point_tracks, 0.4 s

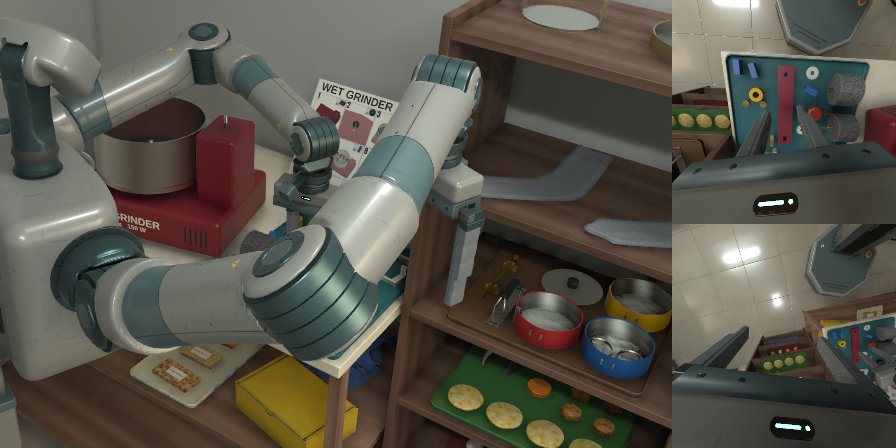R 110 59 1099, -7 84 53, -60 -46 66, 128. L -56 68 1570, -7 83 55, -93 -25 26, 48. Base. Camera 1012, 7 -84 -53
0: (429.4, 189.1, 1.035)
1: (455.8, 295.6, 1.050)
2: (382.4, 240.3, 1.148)
10: (309.1, 205.8, 1.504)
11: (289.3, 254.1, 1.578)
12: (322.0, 263.5, 1.561)
base: (0.000, 0.000, 0.000)

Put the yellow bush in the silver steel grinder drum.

0: (429.3, 189.0, 1.035)
1: (455.7, 295.5, 1.050)
2: (382.3, 240.2, 1.147)
10: (334.5, 241.1, 1.493)
11: (314.0, 288.7, 1.567)
12: (346.9, 298.8, 1.547)
